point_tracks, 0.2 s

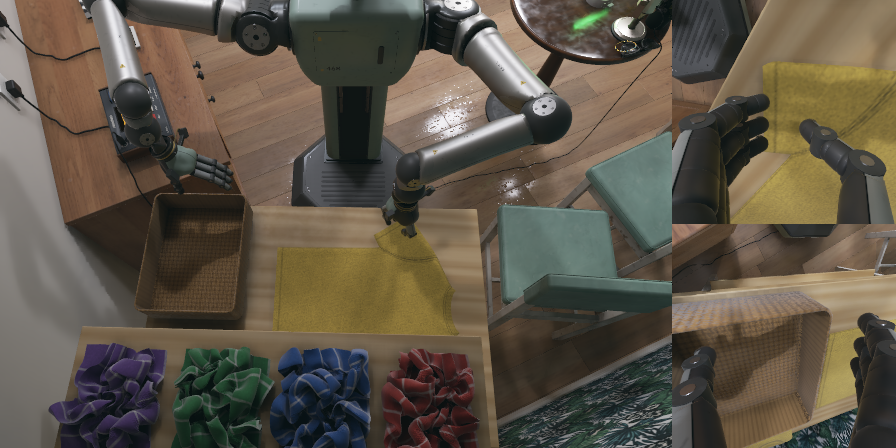R -354 -105 1238, 34 45 83, 94 -17 -30, 126, tips 0 -75 145, 23 74 147, 0 74 147, -23 74 147. L 180 0 1308, 4 37 93, 50 80 -34, 28, tips 0 24 145, 23 -22 146, 0 -22 146, -23 -22 146. Base. Camera 2008, -3 -38 -93
0: (173.8, 158.0, 1.139)
1: (179.1, 188.6, 1.260)
2: (226.0, 178.0, 1.216)
3: (0.000, -0.075, 0.145)
4: (0.023, 0.074, 0.147)
5: (0.000, 0.074, 0.147)
6: (-0.023, 0.074, 0.147)
10: (403.2, 205.7, 1.197)
11: (403.6, 229.9, 1.300)
12: (394.4, 216.3, 1.316)
13: (0.000, 0.024, 0.145)
14: (0.023, -0.022, 0.146)
15: (0.000, -0.022, 0.146)
16: (-0.023, -0.022, 0.146)
base: (0.000, 0.000, 0.000)

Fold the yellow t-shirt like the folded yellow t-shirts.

0: (179.1, 162.7, 1.149)
1: (188.6, 195.1, 1.268)
2: (232.8, 179.5, 1.217)
10: (403.3, 205.8, 1.197)
11: (403.7, 230.0, 1.300)
12: (394.4, 216.4, 1.316)
13: (0.000, 0.024, 0.144)
14: (0.023, -0.022, 0.147)
15: (0.000, -0.022, 0.147)
16: (-0.023, -0.022, 0.147)
base: (0.000, 0.000, -0.001)
